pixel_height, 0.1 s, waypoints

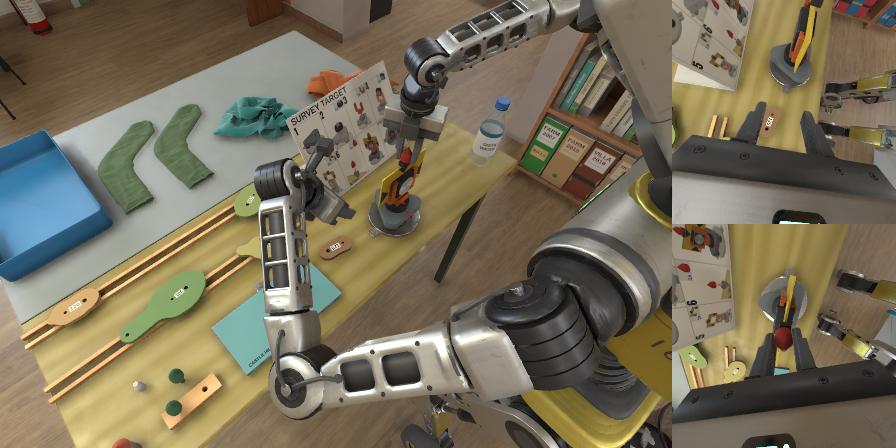R 151 557 586, 0 100 0, 92 0 -39, 23. L 7 589 475, 45 79 41, 68 0 -73, 48. Base. Camera 774, 0 81 59, 100 0 0

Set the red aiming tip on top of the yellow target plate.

R406154217500549499477 L339204185 B500500500
